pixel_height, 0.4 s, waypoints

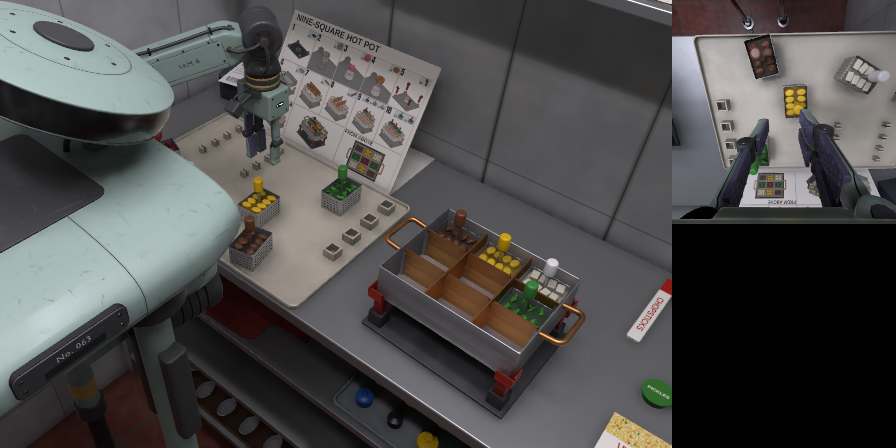R -107 753 1055, 1 100 0, -76 1 65, 38. Base. Camera 945, 3 66 75, 100 -4 0

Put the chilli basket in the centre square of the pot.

R207125179501499501500 B500500500
